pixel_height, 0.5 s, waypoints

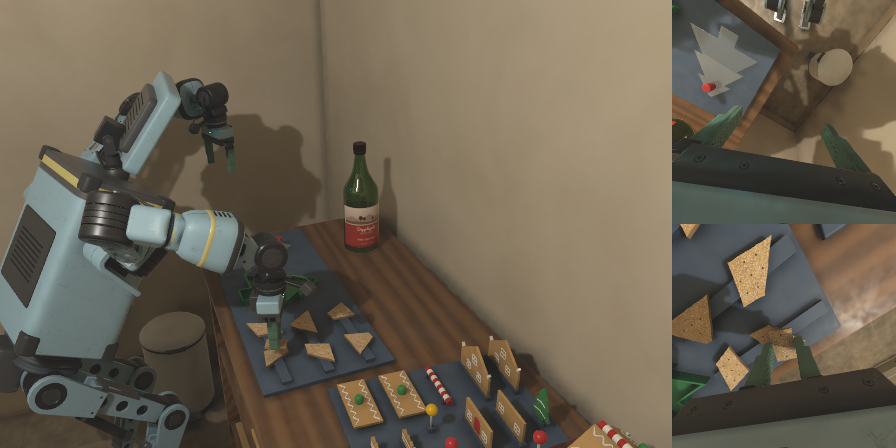R -159 782 1058, 0 100 -7, -3 -7 -100, 29. L -372 609 1715, 0 100 0, -65 0 76, 110. Base. Camera 855, -1 43 90, 100 3 0

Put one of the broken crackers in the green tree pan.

R259302073486577506497 L220163245 B500500500
